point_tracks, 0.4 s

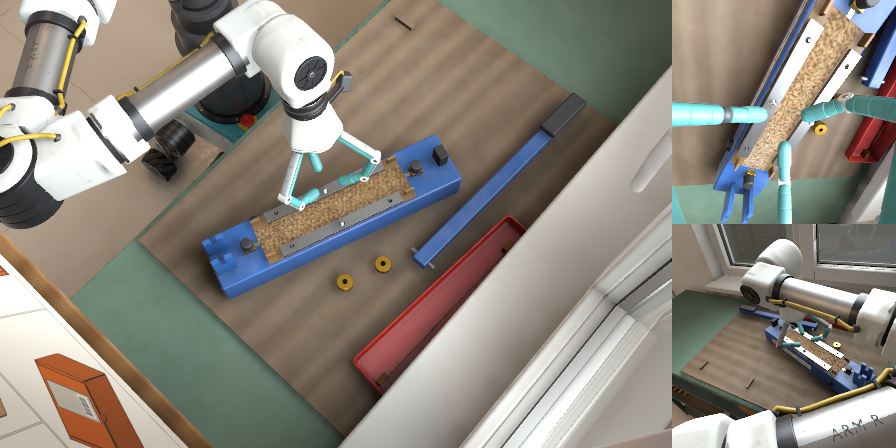R -14 -53 1127, 13 51 85, 41 75 -52, 39, tips 0 -26 168, 22 13 168, -22 13 168. Base. Camera 1136, -5 -36 -93
0: (314.6, 142.0, 1.025)
1: (318.7, 175.4, 1.142)
2: (334.0, 203.1, 1.111)
3: (0.000, -0.026, 0.168)
4: (0.022, 0.013, 0.168)
5: (-0.022, 0.013, 0.168)
base: (0.000, 0.000, 0.000)

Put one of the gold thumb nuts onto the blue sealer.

0: (314.4, 139.4, 1.016)
1: (318.3, 173.2, 1.133)
2: (333.7, 201.2, 1.102)
5: (-0.023, 0.013, 0.168)
